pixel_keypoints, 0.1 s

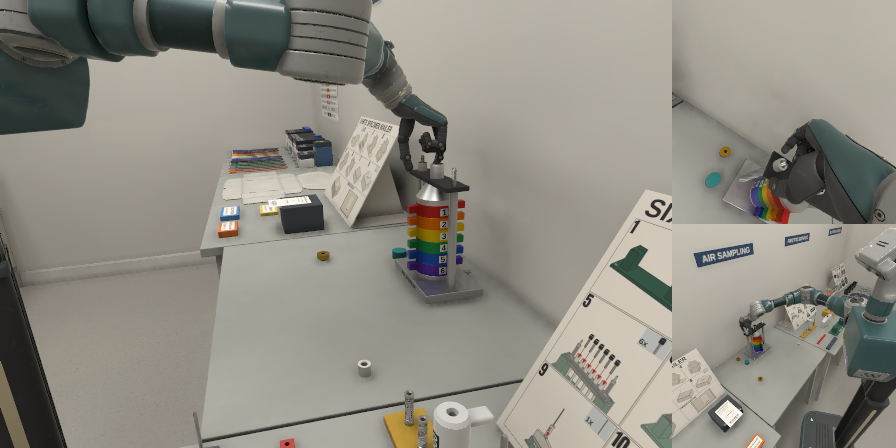R 173 -121 871, 5 95 31, 98 -11 16, 25, tips 15 19 125, 15 74 125, 7 43 74, -10 41 66, -21 39 59. Base. Camera 388, -5 -95 -31

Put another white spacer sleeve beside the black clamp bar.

R586303494576398495594396493t500501500i500500500m500500500r500500500l500500500 B500500500
